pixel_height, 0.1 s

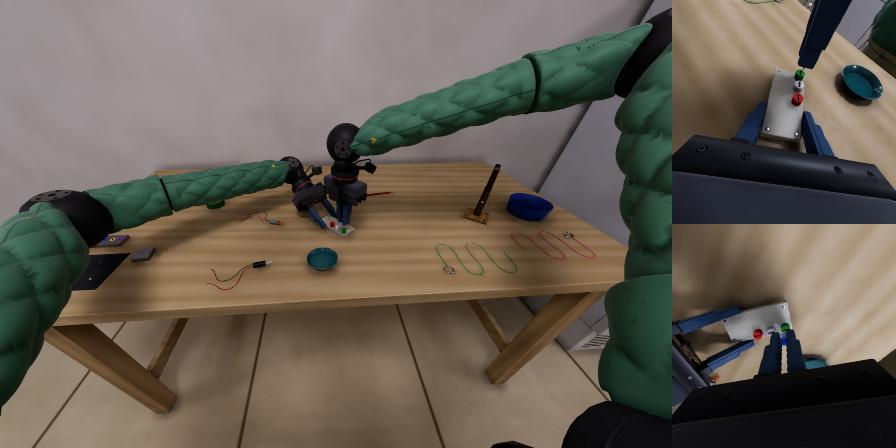R 22 363 523, 0 100 0, 74 0 -67, 9. L -23 408 581, 61 57 -55, -67 0 -74, 49. Camera 425, 0 59 81, 100 0 0

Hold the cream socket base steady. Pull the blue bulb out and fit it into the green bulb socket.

R344219058500500500491 L328221010500500501490
